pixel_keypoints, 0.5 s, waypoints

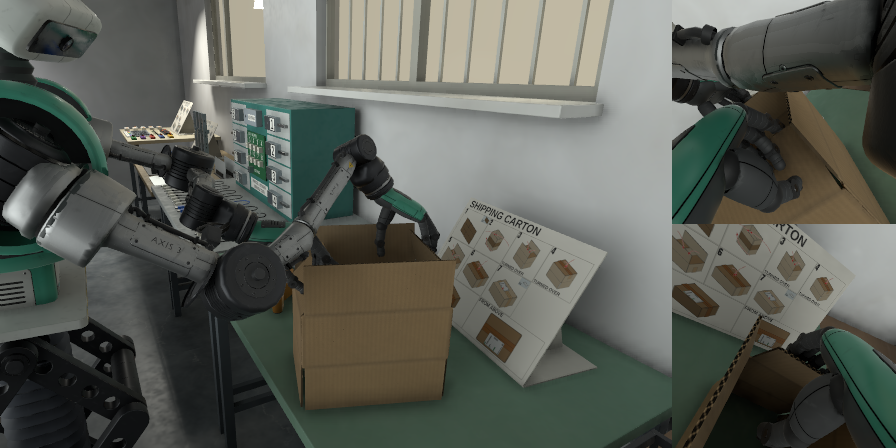R 133 51 898, -1 95 31, 100 -2 10, 71, tips 15 4 124, 21 89 125, 4 90 125, -12 90 122, -27 90 109. L -41 99 778, 42 85 32, -90 43 3, 36, tips 15 -27 124, 21 -101 126, 4 -55 124, -12 -56 122, -28 -61 110. Base. Camera 574, 1 -95 -31

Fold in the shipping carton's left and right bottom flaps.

R556482495530570483567568500t500500500i500499501m499497501r499499499l499503499 L479519523487613524508601537t500493500i500496498m499504502r500504500l500508500 B500500500
